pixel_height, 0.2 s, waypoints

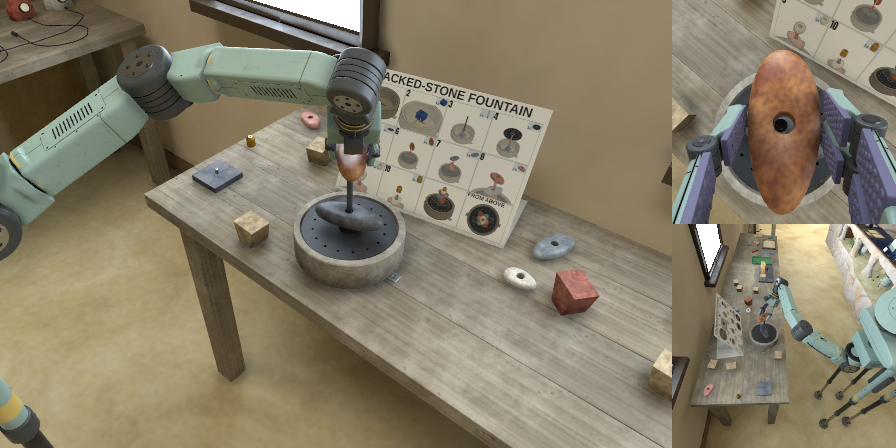R 27 528 797, 0 83 56, 100 0 -1, 56. Base. Camera 785, 0 66 75, 100 0 0

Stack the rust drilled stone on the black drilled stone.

R350165224501500500490 B500501500
